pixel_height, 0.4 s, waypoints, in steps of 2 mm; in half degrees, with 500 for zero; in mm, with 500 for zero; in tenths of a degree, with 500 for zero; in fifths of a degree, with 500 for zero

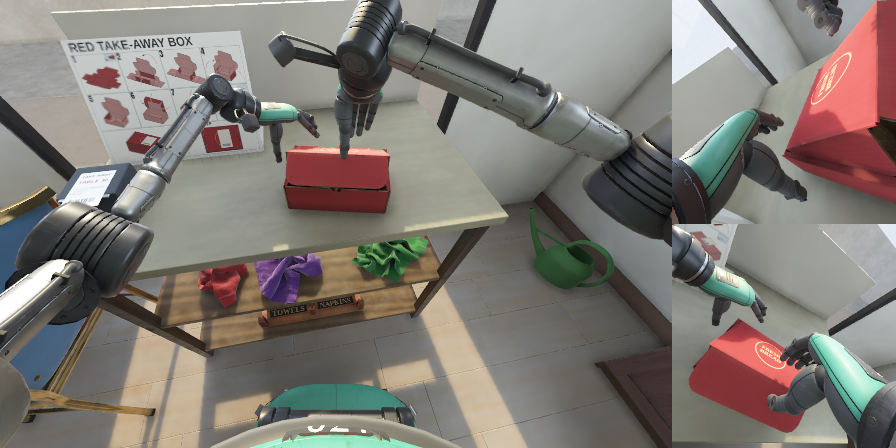R 18 283 428, -6 100 -1, 8 2 100, 56, tips 15 9 124, 21 80 126, 4 81 125, -12 81 121, -28 84 110. L -100 385 558, 22 97 13, -78 26 -57, 96, tips 15 12 123, 21 -106 124, 4 -107 125, -13 -107 122, -28 -105 102. Base. Head 0 45. Camera 1287, 0 79 62, 100 0 0

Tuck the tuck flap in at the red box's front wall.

R329157480508500493493t500506500i500498500m500498500r500499500l500498500 L297155438501500500500t500500500i500500500m500500500r500500500l500500500 B500500500
